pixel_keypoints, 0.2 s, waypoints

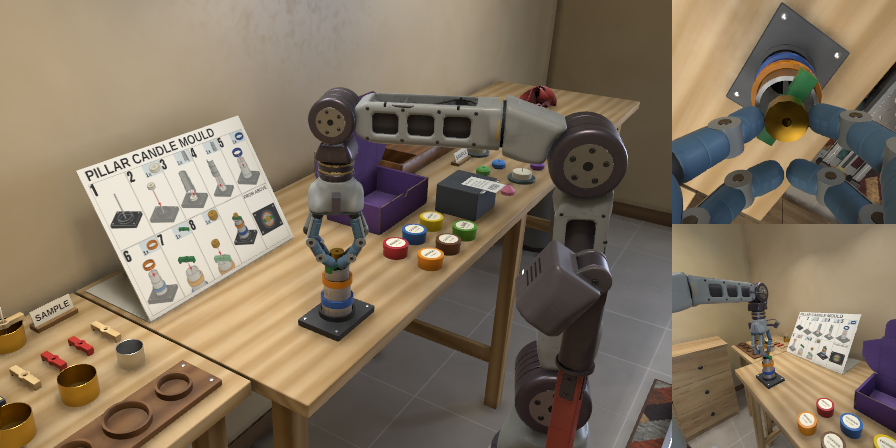R 0 56 1159, 0 90 43, 100 0 0, 24, tips 18 -18 147, 18 22 147, -18 9 144, -18 -8 143. Base. Camera 695, 0 -90 -43

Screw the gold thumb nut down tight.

R500451500486547498515545502t500497500i500502500m500504500r500497500 B500500500
